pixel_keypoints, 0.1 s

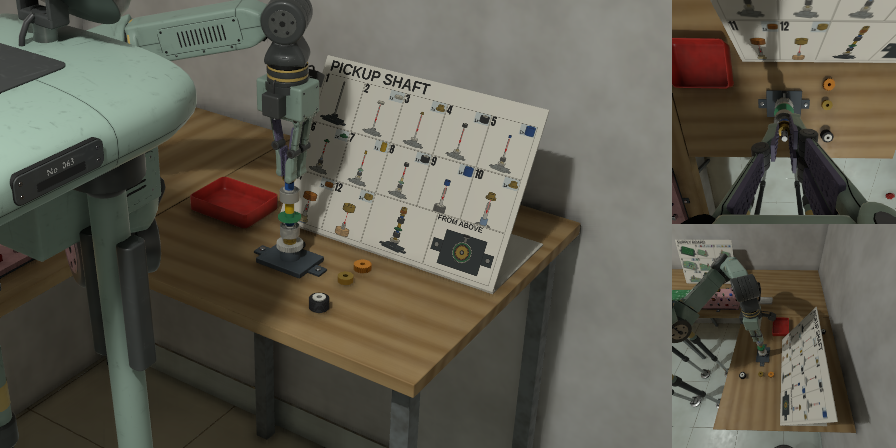R -75 -91 1772, -1 88 48, 83 27 -48, 12. Base. Camera 953, 1 -88 -48

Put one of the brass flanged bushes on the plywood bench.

R457272487453376486464380489
